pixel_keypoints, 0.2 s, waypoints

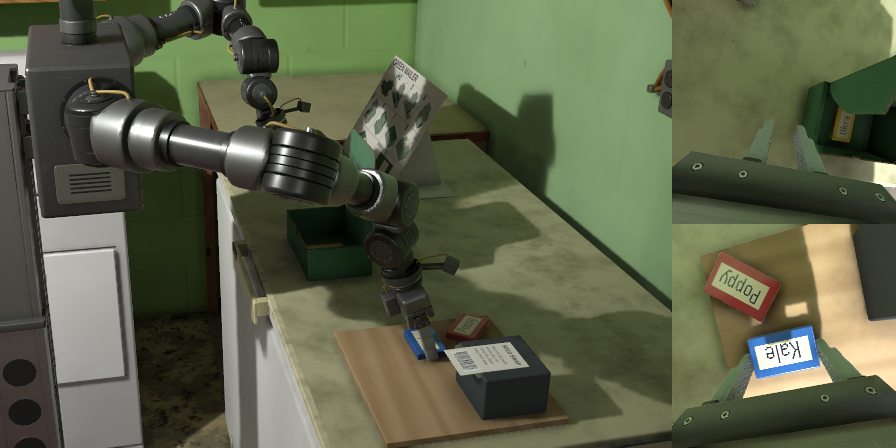R 153 204 1657, 28 85 44, 23 38 -89, 84. L -90 -110 2132, 38 86 33, 23 26 -94, 30. Base. Camera 870, 1 -92 -40

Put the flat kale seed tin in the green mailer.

R564562493572626492589667495 L438356500 B500500500
